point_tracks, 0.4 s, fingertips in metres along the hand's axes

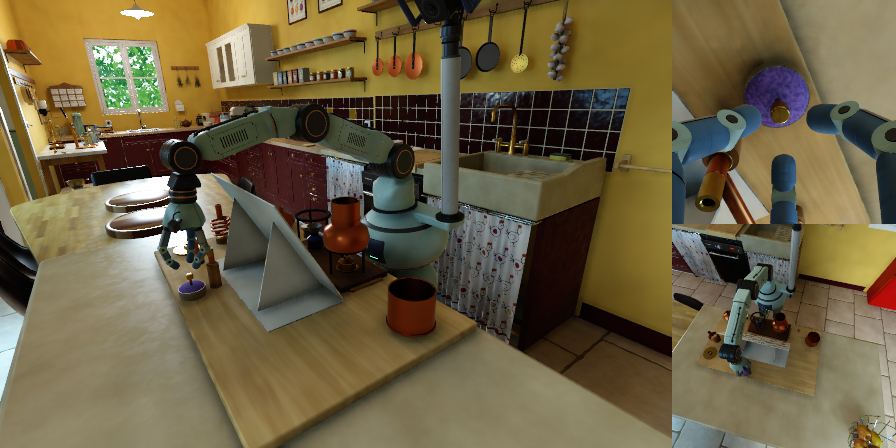R -361 91 866, -5 96 27, -93 -14 33, 35, tips 0 -26 146, 22 13 146, -23 13 147. Base. Camera 477, -4 -94 -34
0: (183.2, 212.4, 0.833)
1: (195.5, 262.4, 0.857)
2: (177.3, 258.3, 0.875)
3 thumb: (0.000, -0.026, 0.146)
4 index: (0.022, 0.013, 0.146)
5 middle: (-0.023, 0.013, 0.147)
base: (0.000, 0.000, 0.000)

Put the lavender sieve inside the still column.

0: (185.4, 223.8, 0.842)
1: (197.5, 273.1, 0.865)
2: (179.3, 268.7, 0.883)
5 middle: (-0.022, 0.013, 0.147)
